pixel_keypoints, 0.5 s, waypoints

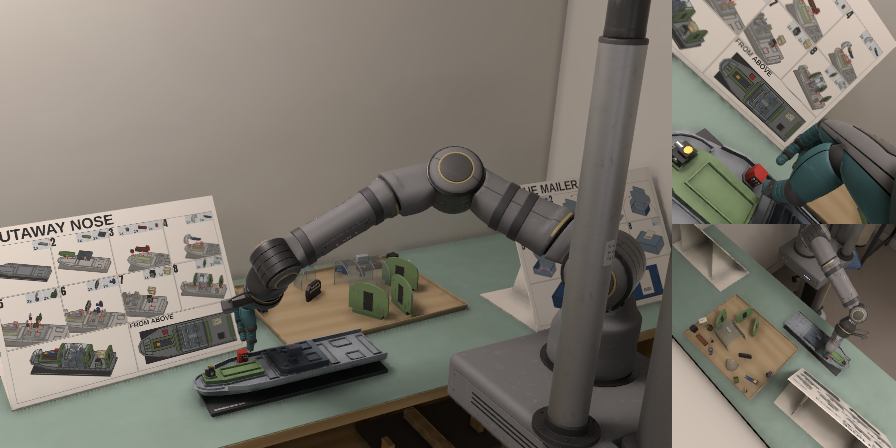R -156 202 1285, -3 93 36, -43 -33 84, 12, tips 12 22 105, 13 57 106, 5 36 62. Base. Camera 710, 2 -94 -34

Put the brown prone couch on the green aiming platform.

R466492613468582612461569612t501496500i500503500m500500500 B500500500
